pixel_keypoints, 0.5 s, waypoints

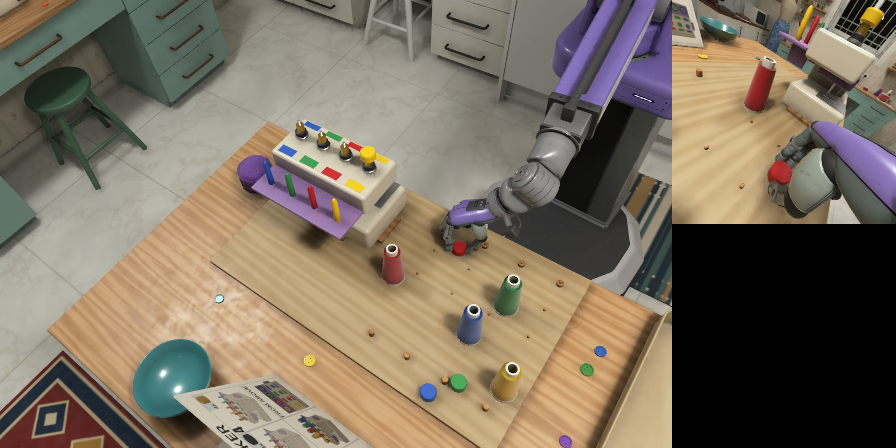R 270 49 1167, 3 72 69, -91 -28 32, 24, tips 15 29 122, 23 68 123, 6 68 123, -8 28 67, -17 30 58. Base. Camera 1037, -11 -57 -81

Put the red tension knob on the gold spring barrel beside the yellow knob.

R631449466629518471616511467t501512496i499494499m500493498r500500497l500501499 B500500500
